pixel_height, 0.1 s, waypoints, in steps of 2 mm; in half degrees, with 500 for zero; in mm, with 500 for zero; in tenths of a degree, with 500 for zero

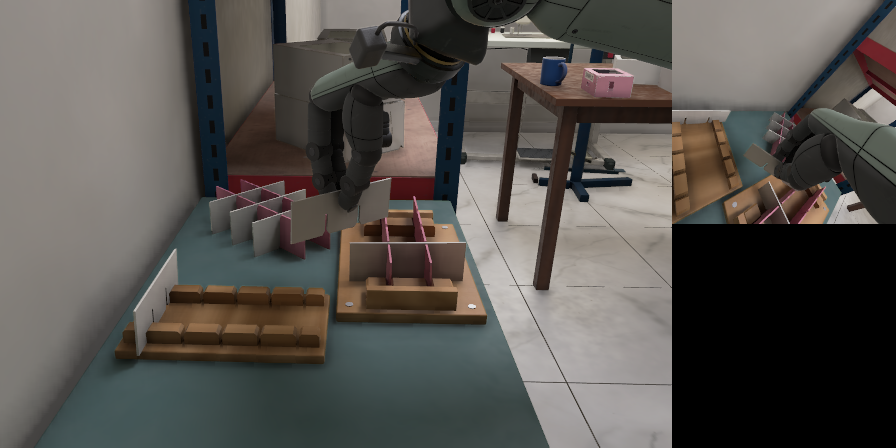R 8 210 573, -8 99 9, -57 -11 82, 0, tips 19 49 148, 30 65 150, 8 65 149, -14 52 67. Base. Camera 1147, 0 39 92, 100 0 0

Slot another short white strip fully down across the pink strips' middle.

R374183469500534499500t502518493i498491497m499491496r500499501 B500500500
